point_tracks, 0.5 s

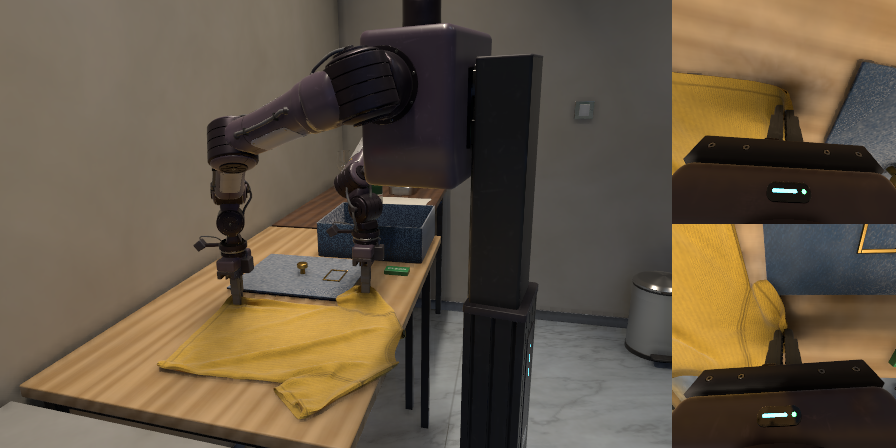R 77 162 1296, 2 97 23, 23 -23 94, 3. L -251 192 1302, 4 96 26, 23 -26 94, 3. Base. Camera 1333, -4 -96 -27
0: (364.7, 241.0, 1.268)
1: (364.2, 288.0, 1.285)
2: (365.8, 284.8, 1.307)
10: (233.0, 253.4, 1.271)
11: (238.9, 296.0, 1.313)
12: (235.3, 299.6, 1.292)
base: (0.000, 0.000, 0.000)

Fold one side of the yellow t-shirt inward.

0: (361.8, 233.9, 1.240)
1: (362.3, 281.4, 1.262)
2: (363.9, 278.2, 1.282)
10: (229.8, 251.6, 1.253)
11: (237.2, 293.3, 1.302)
12: (233.9, 297.1, 1.283)
